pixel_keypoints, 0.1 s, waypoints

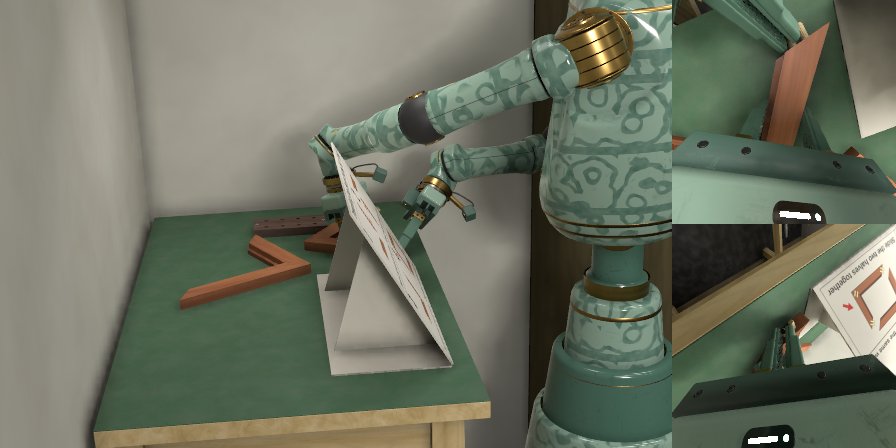R 130 43 2100, -52 79 -33, 19 -27 -94, 6. L 46 43 2125, 27 94 20, -50 31 -81, 44. Base. Camera 765, -5 -94 -33

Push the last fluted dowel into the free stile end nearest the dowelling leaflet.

R591462499560533498563529500 L505447500515537502528524498 B500500501
